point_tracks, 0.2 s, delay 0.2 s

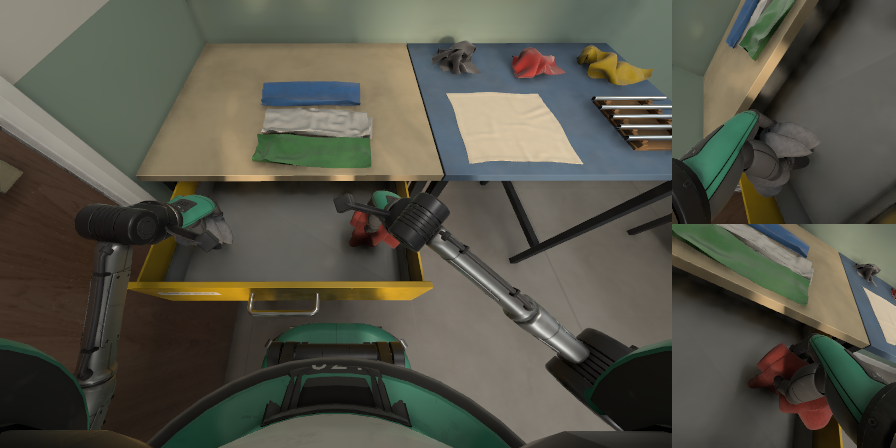R 77 2 521, -19 49 85, 17 -84 52, 8, tips 17 39 122, 21 60 125, 4 62 125, -13 59 122, -28 60 110. L -289 17 520, -18 50 84, -20 82 -53, 11, tips 15 -35 124, 21 -62 125, 4 -60 125, -13 -58 122, -28 -58 110. Base. Head 0 50. Camera 1201, 0 -47 -88
0: (388.4, 192.7, 0.419)
1: (367.5, 229.0, 0.514)
2: (368.6, 218.9, 0.529)
3: (0.017, 0.039, 0.122)
4: (0.021, 0.060, 0.125)
5: (0.004, 0.062, 0.125)
6: (-0.013, 0.059, 0.122)
7: (-0.028, 0.060, 0.110)
10: (192.2, 199.9, 0.418)
11: (207.0, 236.2, 0.511)
12: (213.7, 224.9, 0.528)
13: (0.015, -0.035, 0.124)
14: (0.021, -0.062, 0.125)
15: (0.004, -0.060, 0.125)
16: (-0.013, -0.058, 0.122)
17: (-0.028, -0.058, 0.110)
base: (0.000, 0.000, 0.000)
head: (0.001, 0.872)

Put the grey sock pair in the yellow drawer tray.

0: (385.8, 189.1, 0.424)
1: (365.7, 224.2, 0.521)
2: (366.6, 217.2, 0.532)
3: (0.016, 0.044, 0.121)
4: (0.021, 0.057, 0.124)
5: (0.004, 0.061, 0.124)
6: (-0.013, 0.058, 0.122)
7: (-0.027, 0.060, 0.109)
10: (192.3, 207.8, 0.417)
11: (208.3, 241.0, 0.512)
12: (212.6, 233.7, 0.523)
13: (0.016, -0.040, 0.123)
14: (0.020, -0.060, 0.124)
15: (0.004, -0.059, 0.124)
16: (-0.013, -0.056, 0.121)
